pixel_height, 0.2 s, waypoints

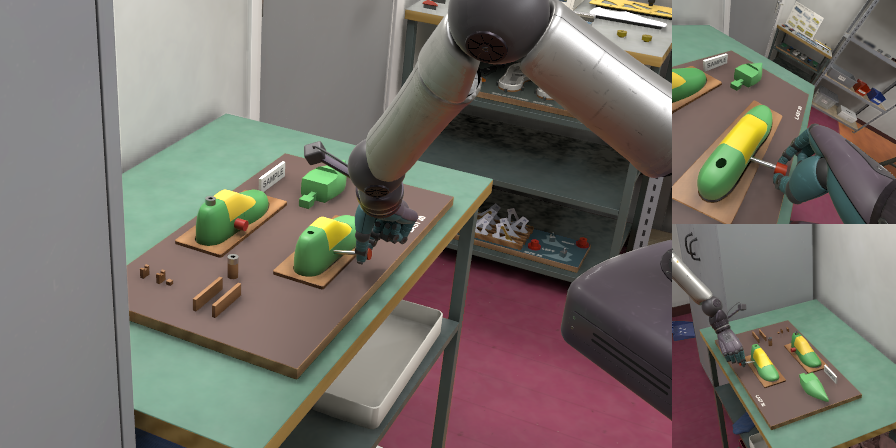R 86 727 1281, -17 98 9, 45 0 89, 3, tips 14 34 124, 16 60 125, 6 45 62, -10 43 56, -22 41 51. Camera 784, 3 47 88, 100 -6 0

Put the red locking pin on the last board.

R361251057500500501497t507524491i504477490m500499501r500499500l501500500
